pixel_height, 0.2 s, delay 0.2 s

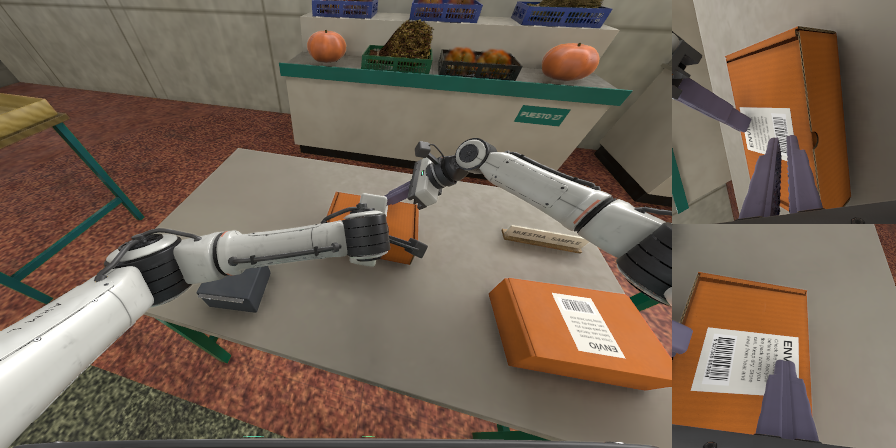R 130 456 494, -59 76 29, 32 -11 94, 0. L 85 438 389, 17 71 69, -17 71 -69, 8. Base. Head 0 48. Camera 554, 0 74 67, 100 0 0

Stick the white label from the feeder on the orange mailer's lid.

R381203087500500499500 L369205123500500500501 B500500500
